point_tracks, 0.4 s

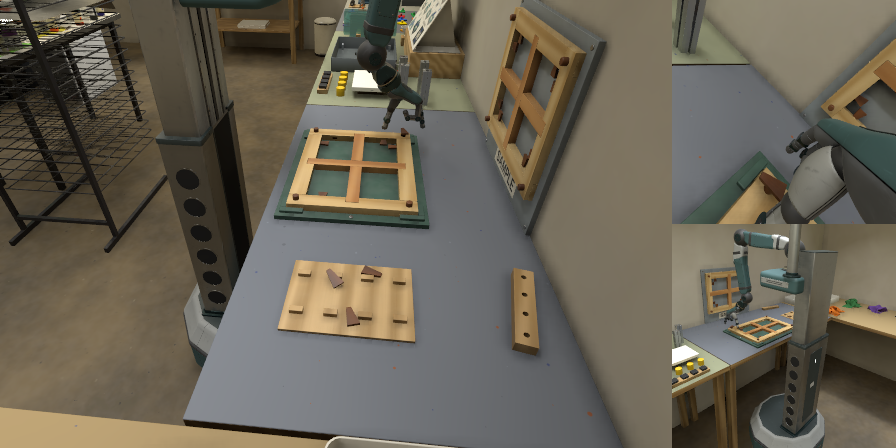R 200 -290 1191, -2 74 67, 100 -4 7, 67, tips 15 -9 124, 15 103 125, 6 44 74. Base. Camera 1366, 1 -79 -62
0: (408.8, 84.1, 1.111)
1: (388.4, 124.4, 1.188)
2: (417.8, 123.6, 1.194)
3: (0.015, -0.009, 0.124)
4: (0.015, 0.103, 0.125)
5: (0.006, 0.044, 0.074)
base: (0.000, 0.000, 0.000)

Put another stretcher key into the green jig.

0: (408.0, 88.1, 1.119)
1: (393.1, 127.2, 1.199)
2: (411.4, 126.9, 1.202)
3: (0.016, 0.016, 0.124)
4: (0.015, 0.083, 0.126)
